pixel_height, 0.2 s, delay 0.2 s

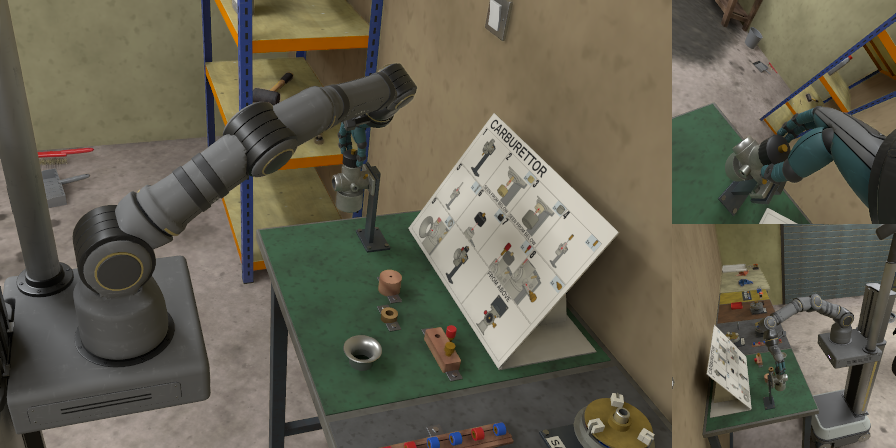R 77 683 1245, 1 100 0, -43 0 90, 44, tips 13 10 105, 20 67 106, 6 66 106. Base. Camera 903, 4 56 82, 100 -6 0

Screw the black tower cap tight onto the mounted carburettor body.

R352154218500561500477t500505500i500491500m500494500 B500500500
